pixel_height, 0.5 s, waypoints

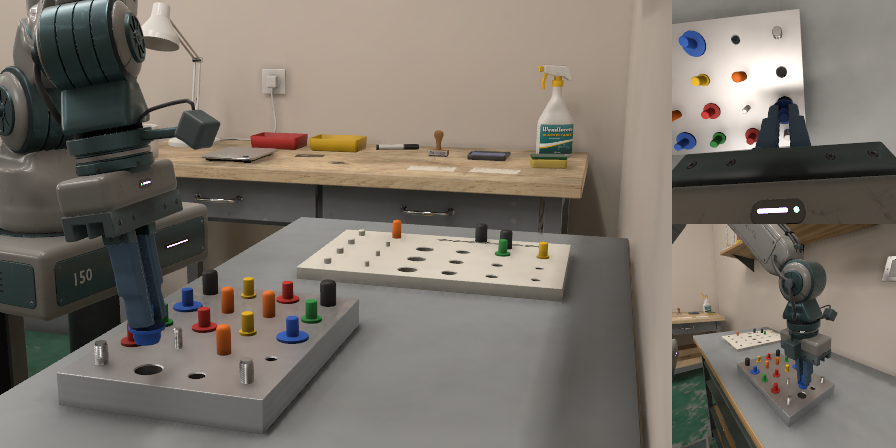R -162 230 705, 17 98 -6, -31 0 -95, 10. Camera 315, 0 22 98, 100 0 0

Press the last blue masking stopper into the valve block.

R148350047500500500490
